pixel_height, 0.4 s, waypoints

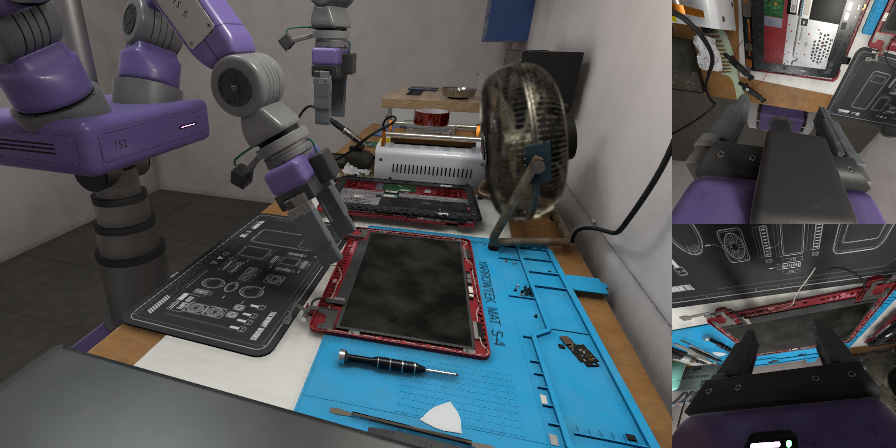R 5 237 482, 49 87 -11, 23 0 97, 77. L -8 126 830, 0 100 0, -28 0 -96, 94. Camera 298, 1 41 91, 100 -2 0

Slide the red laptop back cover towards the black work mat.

R341261030499501500500 L330113172
